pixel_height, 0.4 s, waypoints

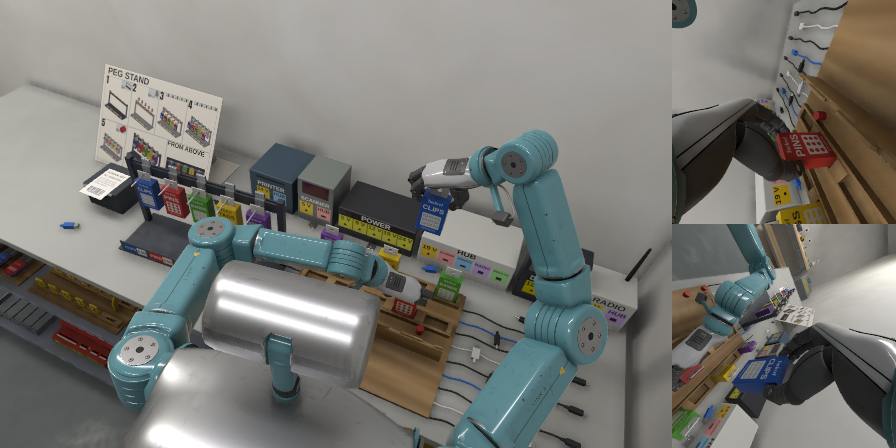R 217 581 670, 10 92 39, -92 -6 38, 48, tips 15 16 124, 21 78 125, 4 78 125. L 202 857 656, 30 82 48, -91 10 39, 48, tips 15 -15 124, 21 -77 126, 4 -79 125. Base. Camera 948, 3 70 72, 100 -5 0

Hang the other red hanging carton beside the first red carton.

R436199367500500500485t501508499i500494499m500497499 L400278147500500500485t500492499i500505499m501502499
